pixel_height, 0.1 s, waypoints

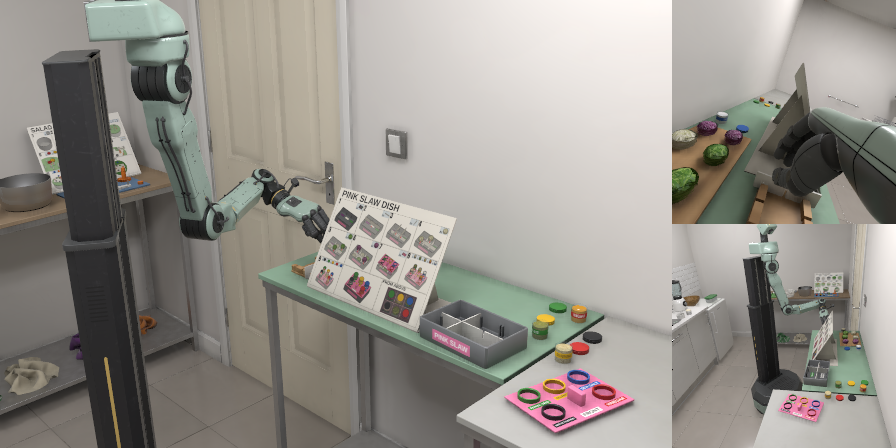R -63 790 2135, 47 88 -9, 54 -37 -76, 12, tips 19 41 148, 31 72 150, 8 72 149, -13 48 80. Base. Camera 891, -1 33 94, 100 4 0

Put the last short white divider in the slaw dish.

R327245081t500501500m499500500r500500500 B499500500
